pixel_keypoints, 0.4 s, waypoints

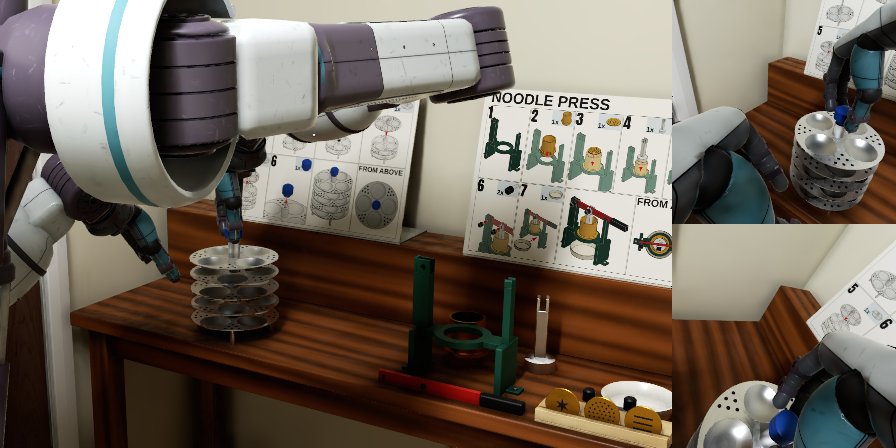R -186 8 1746, 0 97 23, -19 -23 96, 39, tips 21 29 153, 34 87 154, 9 88 154. L -277 71 1602, 53 76 38, 33 23 -92, 18, tips 21 -31 153, 23 -85 155, 9 -54 92. Base. Camera 625, 1 -97 -24

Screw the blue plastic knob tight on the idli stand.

R397406500406509505389500496t500500500i500500499m500500500 L287480500333566502330559499t500500500i500500499m500500500 B500500500
